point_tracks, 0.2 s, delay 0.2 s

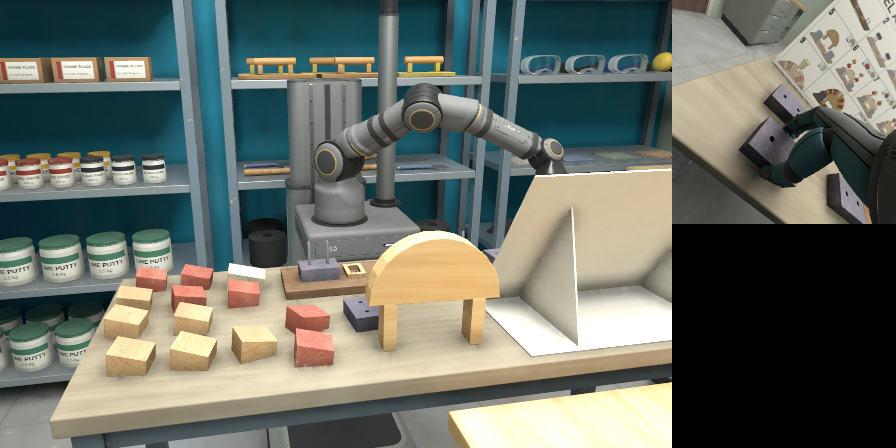R 521 48 1177, 1 95 30, 17 29 -94, 46, tips 13 10 105, 18 68 105, 4 68 105. Base. Camera 423, -1 -95 -30
0: (572.9, 192.5, 1.142)
1: (557.8, 239.6, 1.208)
2: (574.9, 249.1, 1.147)
3: (0.013, 0.010, 0.105)
4: (0.018, 0.068, 0.105)
5: (0.004, 0.068, 0.105)
base: (0.000, 0.000, 0.000)

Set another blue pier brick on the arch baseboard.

0: (575.2, 177.0, 1.131)
1: (561.8, 226.3, 1.191)
2: (575.0, 233.1, 1.144)
3: (0.015, 0.038, 0.099)
4: (0.017, 0.046, 0.101)
5: (0.004, 0.058, 0.103)
